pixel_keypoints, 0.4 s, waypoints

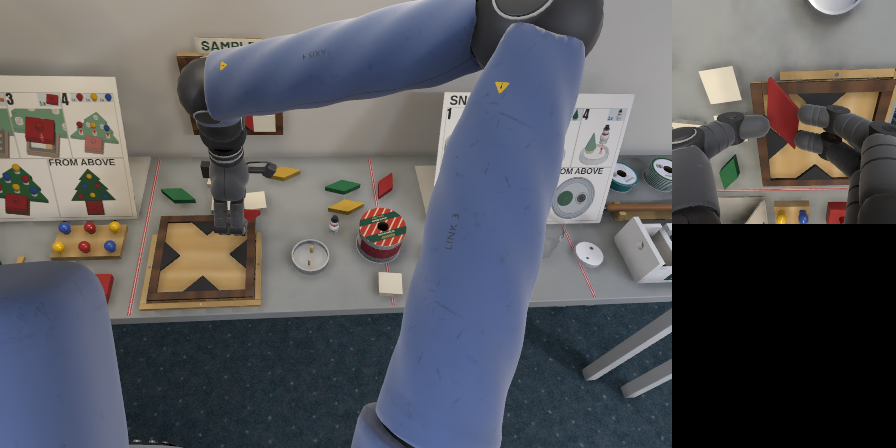R -205 -17 970, -7 59 81, -1 81 -59, 27, tips 0 -26 158, 15 23 160, -15 23 160. Base. Camera 859, 7 -59 -80

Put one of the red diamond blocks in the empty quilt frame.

R378456485386503481385522490t500506497i500495498m500495498 B500500500
